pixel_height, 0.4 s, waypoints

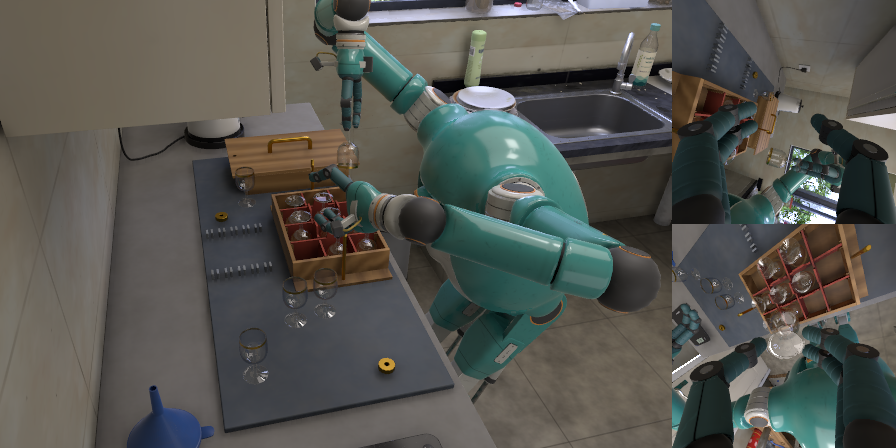R 38 533 1153, 0 95 -32, 16 32 94, 39, tips 0 -28 145, 12 28 146, -12 28 147. L -15 570 910, -67 27 69, -23 -96 15, 60, tips 0 39 145, 12 -38 146, -12 -38 146. Base. Camera 828, 1 57 82, 100 -2 0

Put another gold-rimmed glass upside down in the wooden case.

R352136255525529495485t500504499i500497499m500496499 L307231238432498523501t500500500i500500500m500500500 B500500500
